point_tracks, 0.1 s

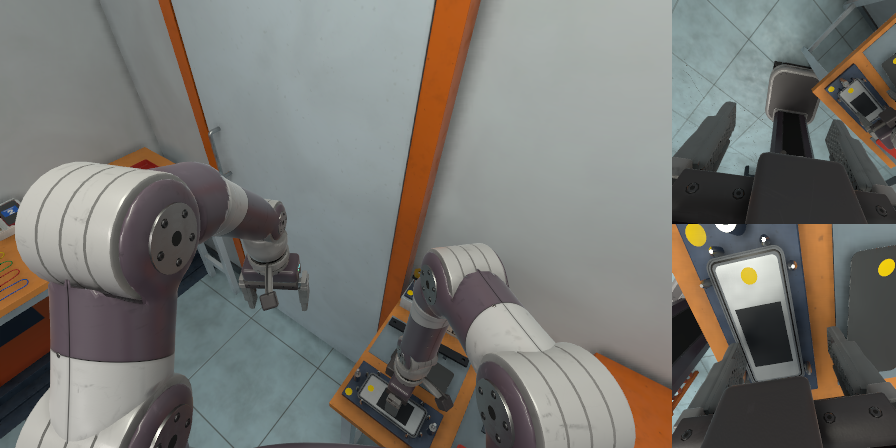R 156 404 796, 0 72 70, 59 -56 58, 85. L -115 154 665, 0 72 69, 100 4 -4, 94. Base. Camera 898, 0 -72 -69
0: (407.8, 371.2, 0.712)
1: (389.2, 410.8, 0.766)
2: (410.2, 373.5, 0.826)
10: (269.7, 261.4, 0.582)
11: (306.1, 301.0, 0.663)
12: (249.7, 298.5, 0.667)
base: (0.000, 0.000, 0.000)

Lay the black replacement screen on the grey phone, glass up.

0: (425.5, 355.4, 0.730)
1: (405.9, 395.4, 0.782)
2: (425.8, 360.5, 0.843)
10: (270.0, 261.1, 0.583)
11: (306.3, 300.7, 0.664)
12: (250.0, 298.2, 0.668)
